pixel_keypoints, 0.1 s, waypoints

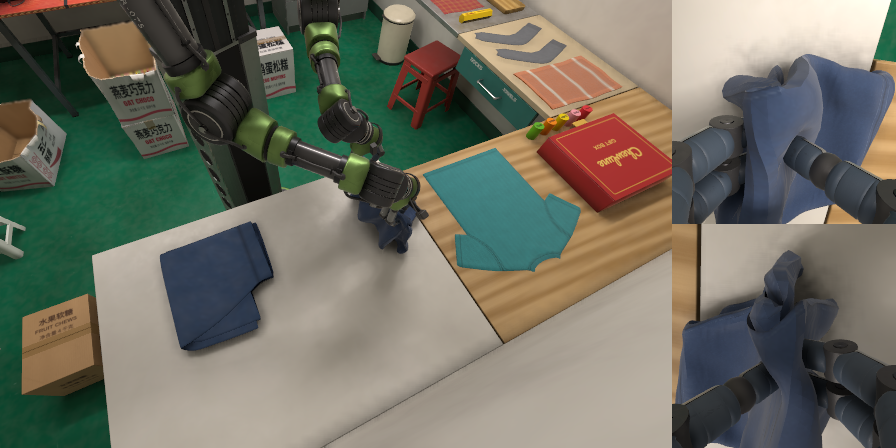R 166 -25 842, 9 43 90, -77 60 -21, 4, tips 0 -9 141, 12 11 144, -12 12 145. L 90 -167 919, 10 43 90, 87 -47 13, 3, tips 0 7 141, 12 -12 145, -12 -13 145. Base. Camera 865, 5 -50 -87

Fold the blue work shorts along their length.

R556460508555490506551496509t500520489i500482491m500479490 L521381508525419507521422508t500482489i500519491m500521491 B500500500
